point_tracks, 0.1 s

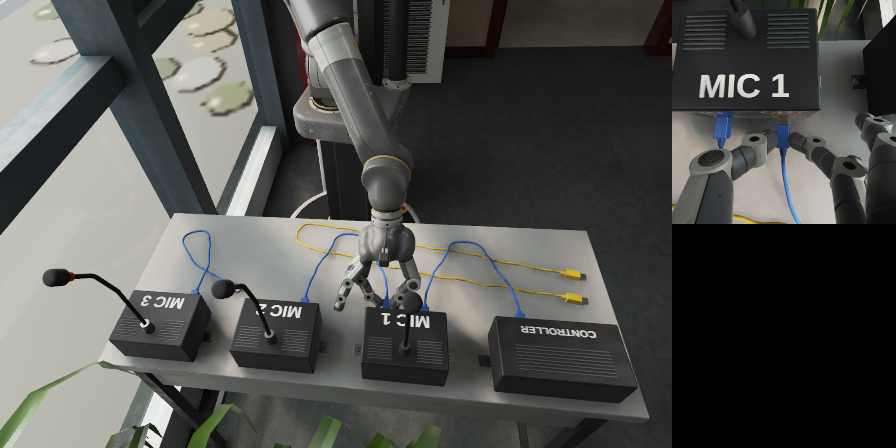R 105 158 896, 3 93 37, -98 -5 21, 11, tips 0 -20 175, 30 94 176, 0 15 177, -30 94 176. Base. Camera 831, -8 -66 -74
0: (385.5, 246.2, 0.851)
1: (392.3, 298.5, 0.892)
2: (377.5, 297.3, 0.899)
3: (0.000, -0.020, 0.175)
4: (0.030, 0.094, 0.176)
5: (0.000, 0.015, 0.177)
6: (-0.030, 0.094, 0.176)
base: (0.000, 0.000, 0.000)

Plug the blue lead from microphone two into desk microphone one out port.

0: (385.0, 247.5, 0.848)
1: (389.1, 299.8, 0.890)
2: (379.6, 298.9, 0.895)
3: (0.000, -0.008, 0.171)
5: (0.000, -0.002, 0.170)
